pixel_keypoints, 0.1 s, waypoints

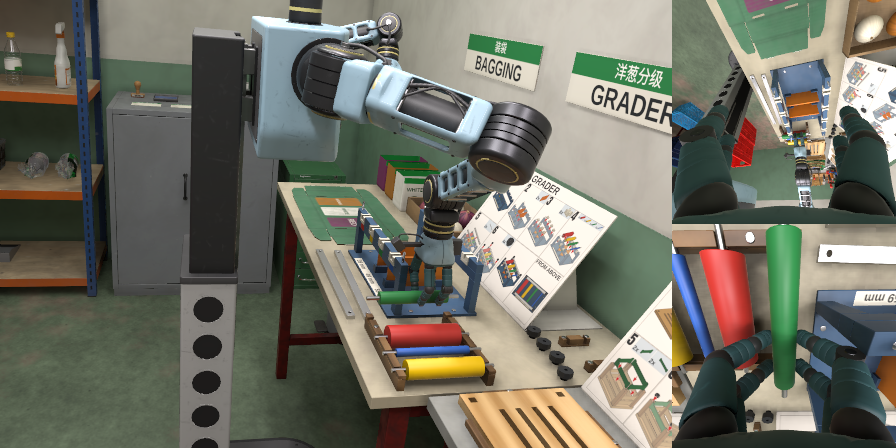R 185 145 1210, -10 93 35, -22 -36 91, 19, tips 19 -17 130, 19 18 130, -19 18 131, -19 -17 130. L 123 -298 1574, -9 99 -5, 100 9 3, 112, tips 19 66 131, 19 -66 131, -19 -66 131, -19 66 131. Base. Camera 620, 10 -93 -35

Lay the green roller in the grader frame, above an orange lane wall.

R601509494593596499589587489t500526487i500464478m500463477r500536478 L549264500570334500521327500 B501500500
